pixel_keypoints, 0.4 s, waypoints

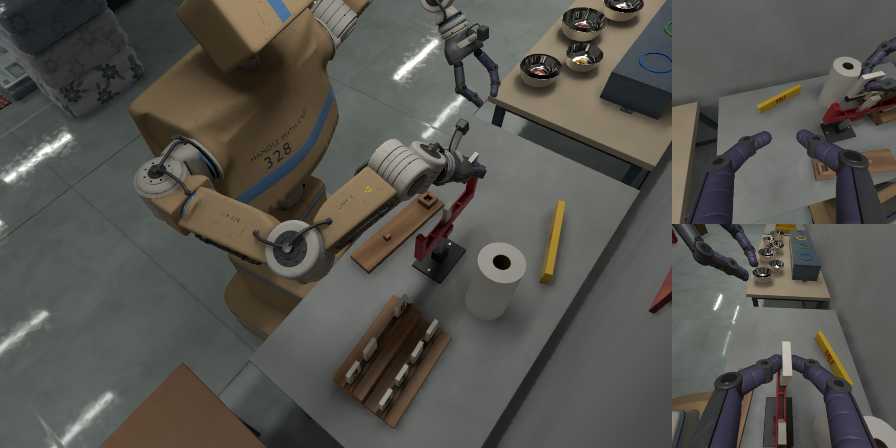R 276 -126 948, 59 -14 80, 73 50 -45, 2, tips 0 -8 145, 0 11 146. L 331 -284 1019, 50 83 24, -79 55 -27, 28, tips 0 23 146, 0 -22 146. Base. Camera 1706, -10 -55 -83

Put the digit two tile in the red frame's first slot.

R606428537626422531632427534t500528482i500455465 L624233500639316499656299501i500500500 B500500500
